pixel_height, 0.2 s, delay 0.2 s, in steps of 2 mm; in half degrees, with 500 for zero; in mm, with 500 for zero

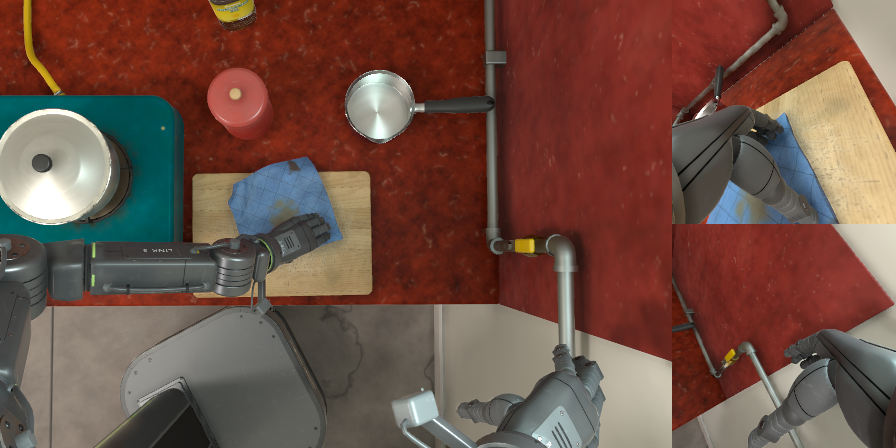R 164 503 -119, 0 100 0, 88 0 47, 81, tips 13 -10 103, 18 89 104, 3 90 105, -11 90 102, -24 88 86. L -49 1034 4, 2 100 2, -90 3 -43, 81, tips 11 11 103, 17 -89 104, 3 -89 105, -11 -90 102, -23 -86 87. Camera 1700, 1 100 4, 100 -1 0

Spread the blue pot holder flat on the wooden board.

R516382598500500500500 L312266333499529500500t502499500i500501500m500500500r500500500l500498499
